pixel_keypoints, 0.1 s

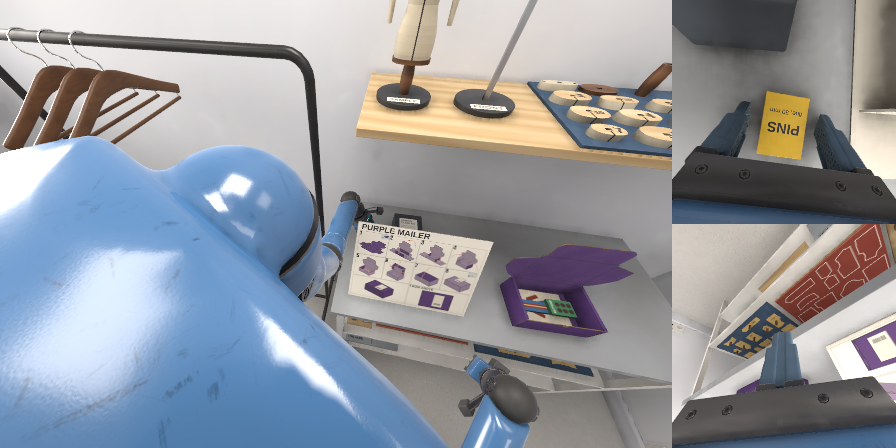R 402 410 629, 29 34 89, -71 -55 44, 0. L 163 55 1008, 48 66 58, -29 75 -60, 76. Base. Head 54 52. Camera 1683, 0 -62 -78

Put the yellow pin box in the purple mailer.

R655734500646722497637709503 L524490500533527504537507496 B500500500
